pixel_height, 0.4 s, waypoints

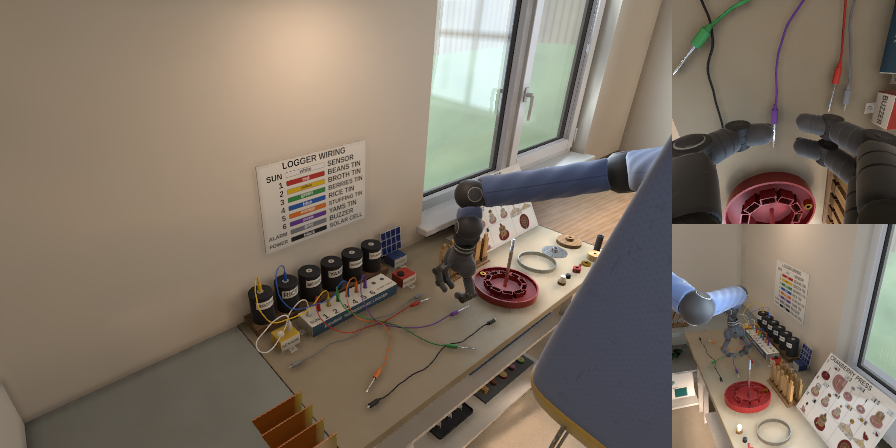R 356 844 1117, -5 99 13, -51 -14 85, 23, tips 0 -23 158, 15 22 160, -15 22 160. Base. Camera 937, -1 46 89, 100 3 0

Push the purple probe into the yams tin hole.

R458299055490489487501i500500500m500500500 B500500500
